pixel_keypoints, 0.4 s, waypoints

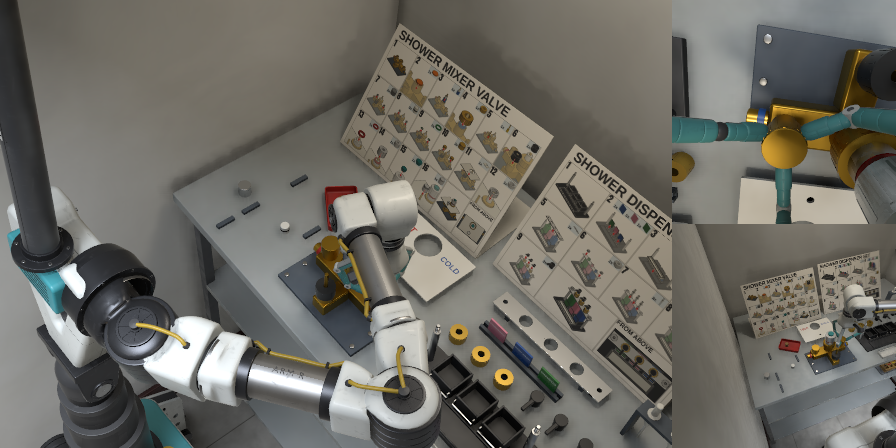R 79 149 1629, -4 61 79, -29 -76 57, 32, tips 0 -21 165, 19 12 166, -20 11 166. Camera 1417, 4 -61 -79

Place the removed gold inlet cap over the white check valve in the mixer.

R547554493546627492537590494t500499500i501501500m500500501
